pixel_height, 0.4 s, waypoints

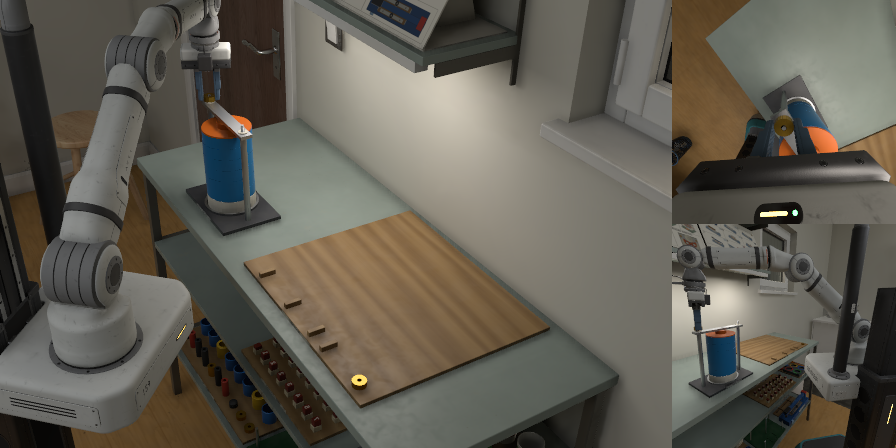R -296 838 1849, 0 100 1, 100 0 7, 27. Base. Camera 1099, 0 54 84, 100 0 0

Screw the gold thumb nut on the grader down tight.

R208094261500500500515 B500500500
